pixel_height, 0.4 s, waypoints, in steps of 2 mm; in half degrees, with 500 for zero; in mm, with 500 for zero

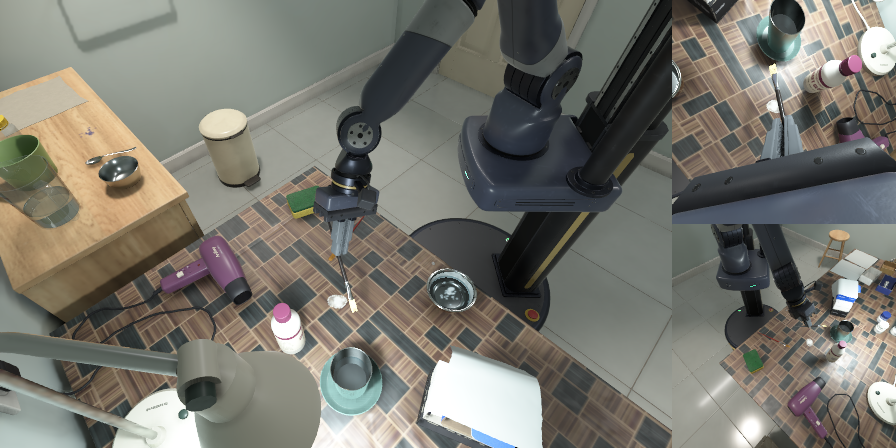R -14 564 394, -16 89 -42, -82 -36 -45, 5. Camera 1470, -3 78 62, 100 4 0

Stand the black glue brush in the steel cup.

R327273474526463522495
